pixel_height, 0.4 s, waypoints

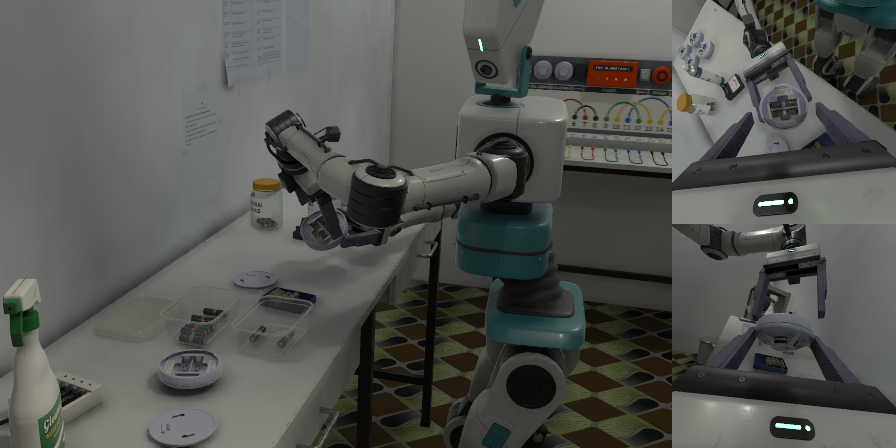R -14 524 1604, -58 -15 -80, -78 -17 60, 102. L -26 477 1573, 24 80 55, 54 36 -76, 116. Base. Camera 648, 0 30 95, 100 -2 0

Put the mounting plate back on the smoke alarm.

R325231124500500500490 L312217164493501504500 B500500500
